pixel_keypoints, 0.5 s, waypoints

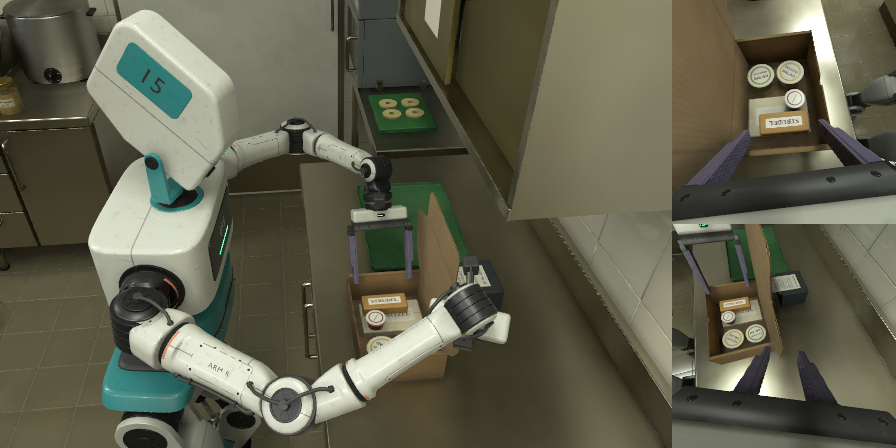R 242 206 1097, 17 31 93, 95 18 -24, 48. L 113 126 1414, 7 99 15, -99 9 -12, 119. Base. Camera 1916, 0 -79 -61

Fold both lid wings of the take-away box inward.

R629644503610652503646665503 L530439521523517512558502522 B500500500
